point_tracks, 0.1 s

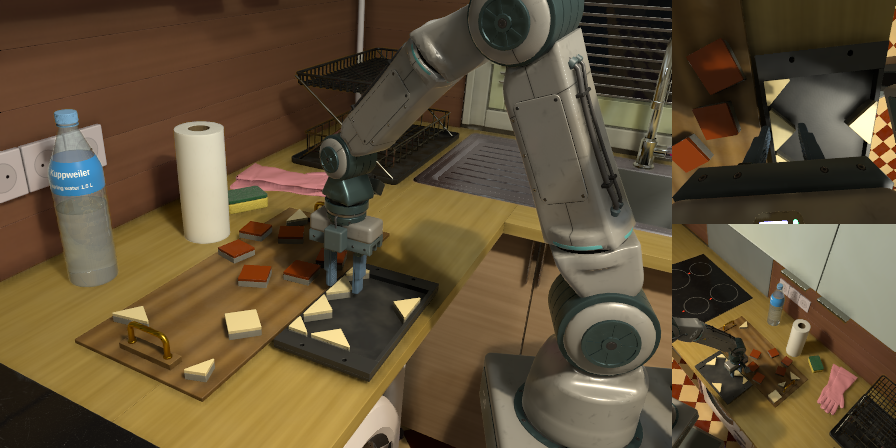R 14 96 1013, -2 90 43, 87 23 -44, 39. Base. Camera 559, 2 -90 -43
0: (345.4, 215.4, 0.962)
1: (328.2, 275.6, 1.026)
2: (358.9, 285.0, 1.001)
base: (0.000, 0.000, 0.000)

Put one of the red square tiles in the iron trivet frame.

0: (345.4, 212.6, 0.960)
1: (328.2, 273.1, 1.024)
2: (359.0, 282.4, 0.999)
